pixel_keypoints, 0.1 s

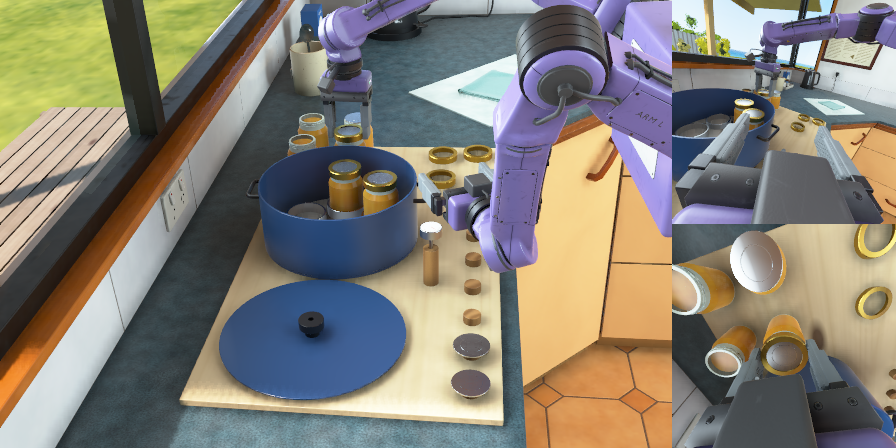R 27 -190 1657, 7 86 51, 97 7 -25, 61. L 193 -75 1330, -25 -48 84, 97 -18 18, 94. Base. Camera 817, -6 -86 -51

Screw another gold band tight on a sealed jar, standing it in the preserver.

R508234477495323470530317485 L646482499649421499584439499 B500500500
